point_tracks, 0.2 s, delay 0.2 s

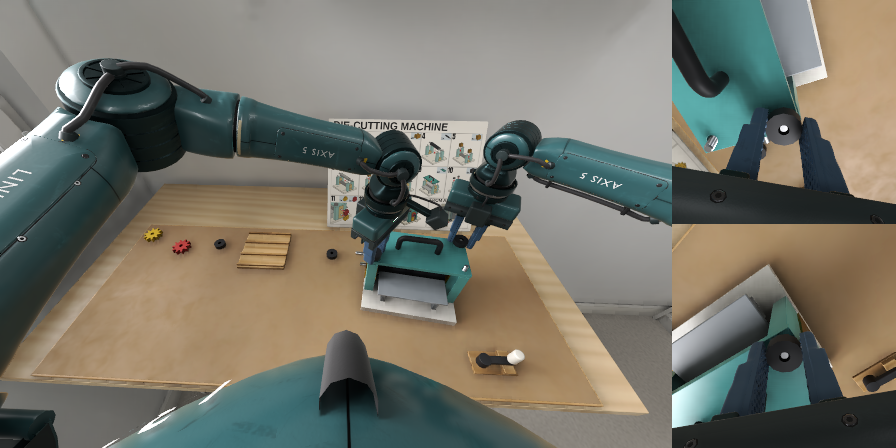R 263 30 524, -1 71 70, 87 35 -35, 28. L 77 55 497, -1 70 71, -66 53 -53, 28. Base. Camera 539, 0 -71 -71
0: (485.5, 191.6, 0.440)
1: (449.1, 233.4, 0.532)
2: (472.8, 241.9, 0.516)
10: (383.1, 205.4, 0.411)
11: (366.8, 258.1, 0.484)
12: (380.7, 243.9, 0.510)
base: (0.000, 0.000, 0.000)

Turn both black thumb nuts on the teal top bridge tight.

0: (486.1, 192.2, 0.440)
1: (458.4, 234.5, 0.531)
2: (463.3, 241.6, 0.517)
10: (383.0, 205.8, 0.411)
11: (369.0, 250.9, 0.497)
12: (379.1, 251.3, 0.496)
